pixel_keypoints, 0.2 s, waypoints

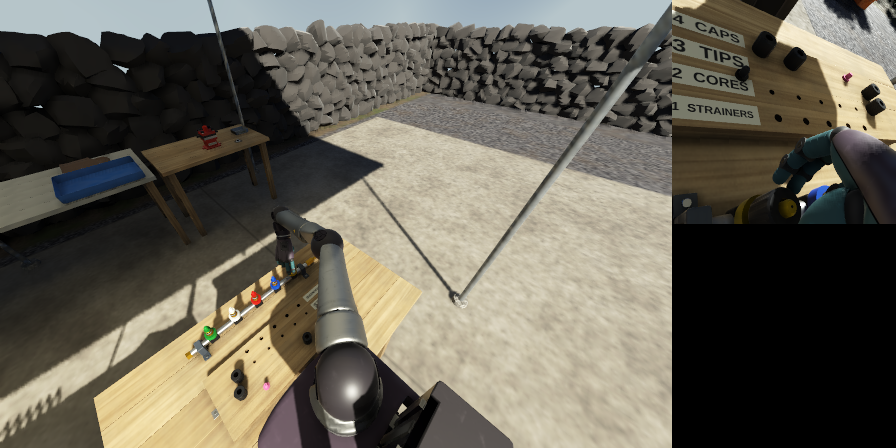R -200 187 1002, -1 73 68, 16 67 -72, 45, tips 16 17 124, 23 77 125, 6 76 125, -10 40 60, -22 41 54. Base. Camera 887, 0 -74 -68

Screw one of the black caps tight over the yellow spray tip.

R451534498450558482460564514t500501500i500499500m500500500r500500503l501499503 B500500500
